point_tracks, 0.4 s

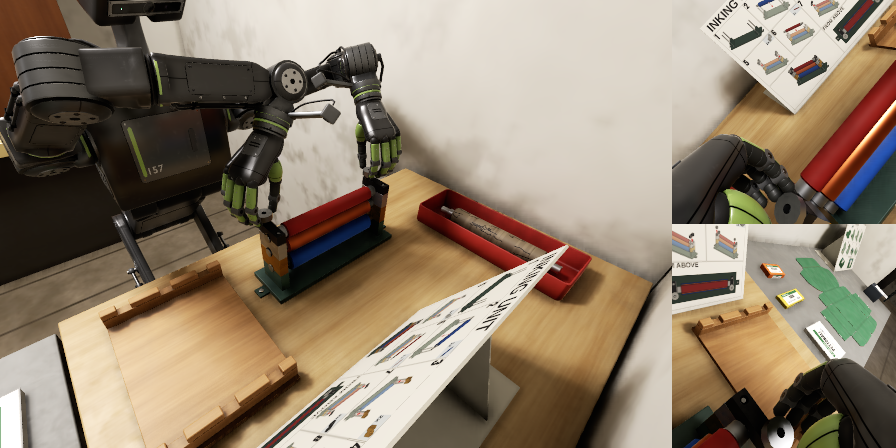R -129 -20 584, -3 80 60, -47 51 -72, 33, tips 15 23 124, 21 71 125, 4 71 125, -13 71 121, -27 73 109. L 73 -125 729, -4 80 60, -41 -56 72, 33, tips 15 -23 125, 21 -71 126, 4 -71 125, -12 -71 122, -27 -74 110. Base. Camera 1321, 3 -80 -60
0: (255.1, 149.1, 0.513)
1: (271.7, 204.9, 0.604)
2: (253.1, 219.6, 0.565)
3: (0.015, 0.023, 0.124)
4: (0.021, 0.071, 0.125)
5: (0.004, 0.071, 0.125)
6: (-0.013, 0.071, 0.121)
7: (-0.027, 0.073, 0.109)
10: (373.3, 113.0, 0.656)
11: (362.0, 161.8, 0.748)
12: (373.4, 172.2, 0.710)
13: (0.015, -0.023, 0.125)
14: (0.021, -0.071, 0.126)
15: (0.004, -0.071, 0.125)
16: (-0.012, -0.071, 0.122)
17: (-0.027, -0.074, 0.110)
base: (0.000, 0.000, 0.000)

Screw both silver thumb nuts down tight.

0: (253.9, 149.1, 0.512)
1: (259.8, 204.1, 0.604)
2: (263.6, 220.6, 0.563)
3: (0.015, 0.022, 0.124)
10: (373.2, 113.2, 0.654)
11: (356.1, 165.0, 0.733)
12: (379.1, 169.5, 0.720)
13: (0.016, -0.023, 0.125)
14: (0.022, -0.071, 0.126)
16: (-0.012, -0.072, 0.122)
base: (0.000, 0.000, 0.001)
